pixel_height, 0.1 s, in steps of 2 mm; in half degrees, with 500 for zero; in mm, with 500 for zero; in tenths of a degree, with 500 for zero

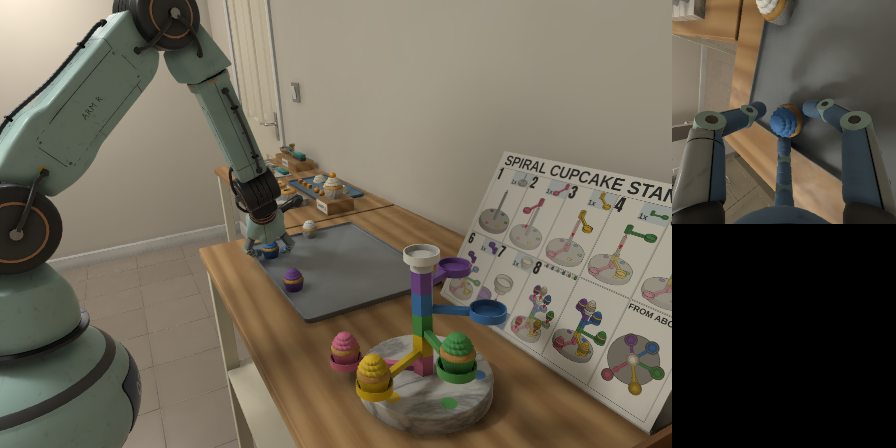R -193 424 1090, -7 74 67, 8 67 -73, 50, tips 0 -32 147, 29 16 147, -29 17 146. Base. Camera 1344, -3 33 94, 100 8 0

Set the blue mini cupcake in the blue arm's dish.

R270244459500500500491t500505500i495498500m504498500 B500500500
